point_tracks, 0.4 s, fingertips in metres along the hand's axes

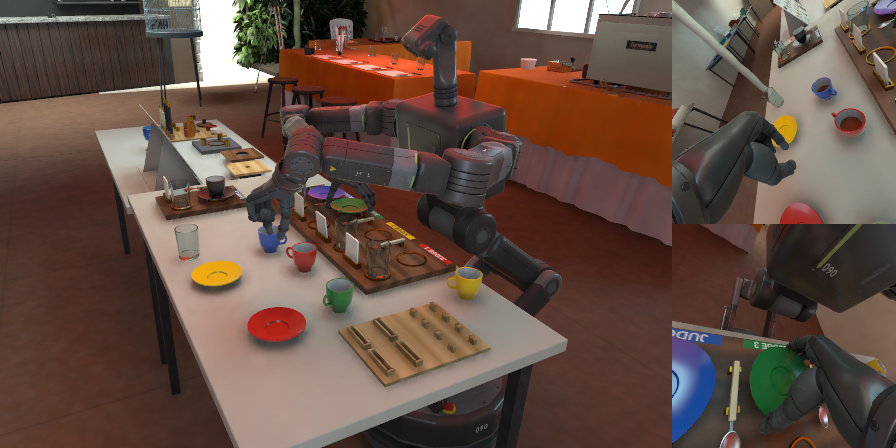R 40 -55 1540, 3 90 43, 100 -1 -5, 96, tips 15 -16 121, 21 111 121, 4 109 124, -12 106 121, -28 103 103. L -129 15 1119, -2 91 41, 75 28 -60, 8, tips 15 -30 125, 15 -63 126, 6 -44 74, -10 -40 66, -22 -39 60. Base. Camera 622, 1 -91 -40
0: (348.0, 164.9, 1.489)
1: (328.9, 204.4, 1.543)
2: (368.8, 204.0, 1.537)
3 thumb: (0.015, -0.016, 0.121)
4 index: (0.021, 0.111, 0.121)
5 middle: (0.004, 0.109, 0.124)
6 ring: (-0.012, 0.106, 0.121)
7 little: (-0.028, 0.103, 0.103)
10: (272.2, 176.0, 1.070)
11: (278.5, 231.9, 1.111)
12: (269.4, 228.0, 1.128)
13 thumb: (0.015, -0.030, 0.125)
14 index: (0.015, -0.063, 0.126)
15 middle: (0.006, -0.044, 0.074)
16 ring: (-0.010, -0.040, 0.066)
17 little: (-0.022, -0.039, 0.060)
base: (0.000, 0.000, 0.000)

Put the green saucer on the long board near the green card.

0: (348.3, 168.2, 1.490)
1: (329.3, 207.2, 1.547)
2: (369.1, 206.8, 1.540)
3 thumb: (0.013, -0.007, 0.123)
4 index: (0.021, 0.103, 0.124)
5 middle: (0.005, 0.101, 0.126)
6 ring: (-0.012, 0.102, 0.122)
10: (272.2, 175.9, 1.070)
11: (278.5, 231.8, 1.111)
12: (269.4, 227.9, 1.128)
14 index: (0.015, -0.064, 0.126)
15 middle: (0.006, -0.044, 0.073)
17 little: (-0.021, -0.039, 0.060)
